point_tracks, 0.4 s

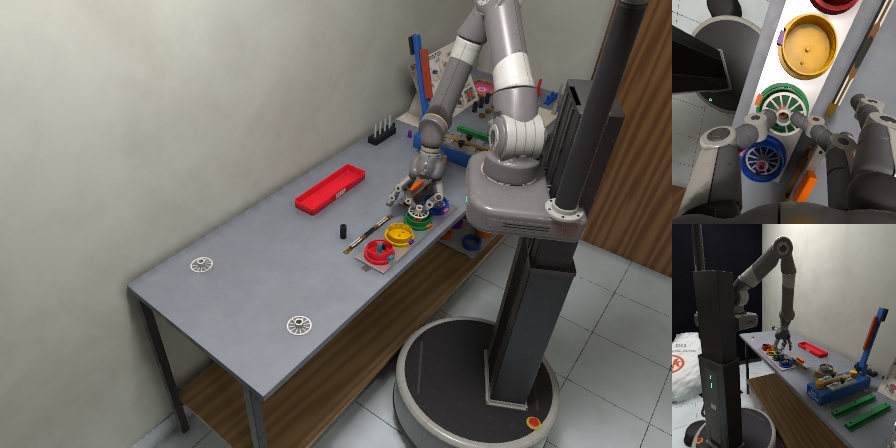R 280 -65 1785, -11 89 44, -93 -24 27, 18, tips 0 -22 176, 30 95 176, 0 19 177, -30 95 176. Base. Camera 1949, 0 -78 -62
0: (425.3, 169.9, 1.732)
1: (424.4, 204.8, 1.780)
2: (413.3, 202.2, 1.790)
3: (0.000, -0.022, 0.176)
4: (0.030, 0.095, 0.176)
5: (0.000, 0.019, 0.177)
6: (-0.030, 0.095, 0.176)
base: (0.000, 0.000, 0.000)

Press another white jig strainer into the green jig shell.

0: (423.9, 170.4, 1.737)
1: (422.3, 205.0, 1.784)
2: (415.7, 203.5, 1.792)
3: (0.000, -0.013, 0.172)
5: (0.000, 0.006, 0.173)
